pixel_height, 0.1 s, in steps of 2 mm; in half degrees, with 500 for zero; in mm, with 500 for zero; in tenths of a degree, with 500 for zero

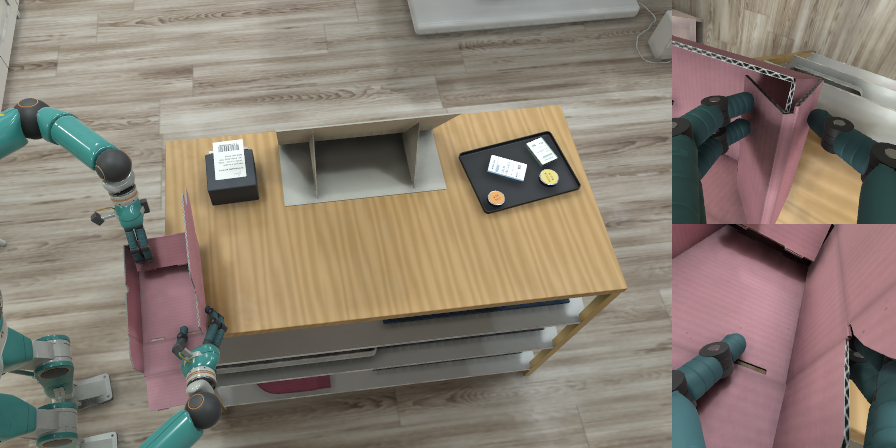R -298 1351 466, -21 39 90, 83 -42 38, 59, tips 0 -38 145, 12 38 147, -12 38 147. L -441 1332 641, 9 91 -41, -31 41 86, 42, tips 0 27 145, 12 -30 146, -12 -34 146. Base. Camera 2203, 1 88 47, 100 -1 0

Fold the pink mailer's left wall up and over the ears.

R198324420499500497506t500492501i500496499m500500500 L146249432512507502484t500499500i500505500m500501500 B500500500
